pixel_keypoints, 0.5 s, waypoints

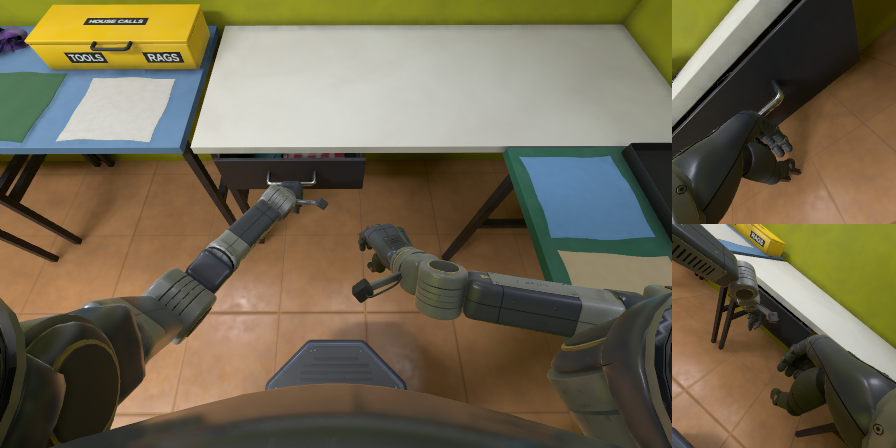R 70 68 656, -17 37 91, -26 -91 32, 26, tips 15 26 124, 21 67 125, 4 67 125, -12 68 121, -27 70 109. L -118 -52 936, 0 46 89, -4 89 -46, 8, tips 15 -35 124, 21 -58 125, 4 -59 125, -13 -59 121, -28 -61 110. Base. Head 0 62. Camera 1444, 0 -47 -88

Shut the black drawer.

R549518501534563499528528502t500500500i500501500m500500500r500500500l500500500 L456433506460475502461460507t500500500i500500500m500496502r500500500l500499500 B500500500 E500500
